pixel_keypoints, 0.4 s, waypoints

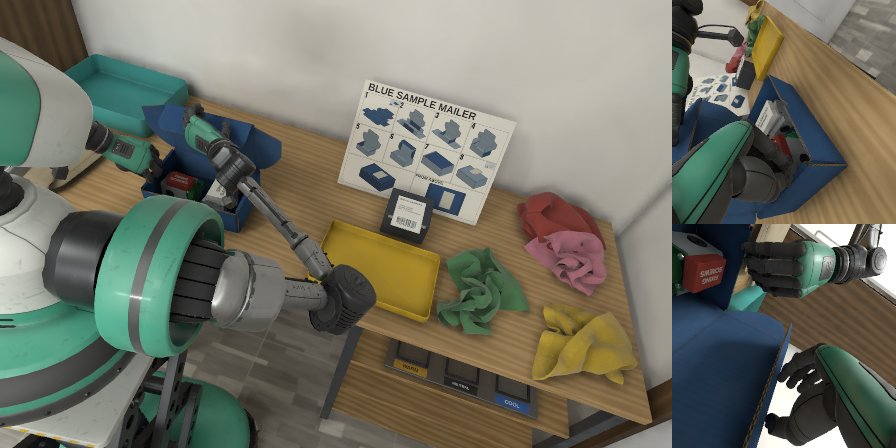R -288 -237 984, 8 -65 76, -98 -18 -5, 41, tips 15 19 125, 21 75 126, 4 75 126, -13 75 122, -27 77 109. L -463 -117 1037, -2 28 96, -97 -25 5, 0, tips 13 -45 123, 21 -51 126, 4 -48 126, -13 -47 122, -28 -49 109. Base. Camera 854, 14 -65 -75

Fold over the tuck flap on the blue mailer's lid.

R367386542394356543372351544t500500500i502497500m500500500r500500500l500501500 L291398506310428505317431505t502497499i499506498m500502498r500500500l500500500 B500500500
